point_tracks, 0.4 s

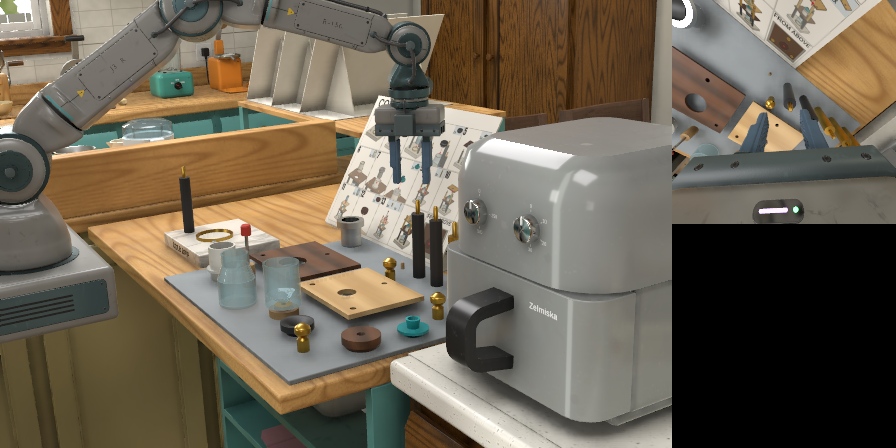R 130 -82 1521, 5 96 27, 95 3 -31, 40. Base. Camera 1422, -5 -96 -27
0: (408.4, 105.3, 1.489)
1: (393.7, 174.9, 1.531)
2: (427.9, 175.4, 1.512)
base: (0.000, 0.000, 0.000)

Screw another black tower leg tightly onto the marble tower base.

0: (413.9, 113.2, 1.488)
1: (398.8, 182.9, 1.529)
2: (433.5, 183.1, 1.513)
